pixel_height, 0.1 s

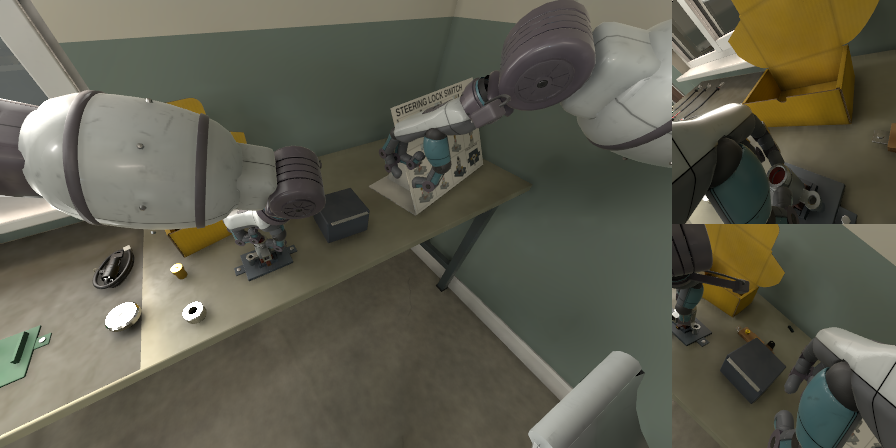R 143 282 403, 0 100 1, -67 -1 75, 13, tips 24 35 133, 26 82 135, 9 54 92. L -172 425 354, -2 100 7, 97 4 -22, 14, tips 23 -35 132, 27 -82 136, 9 -56 79. Base. Camera 485, 0 71 71, 100 0 0

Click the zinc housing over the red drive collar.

R405180202500500500500t500499500i500500500m500500500 L262249042499500500486t504477490i504526486m500500500 B500500500
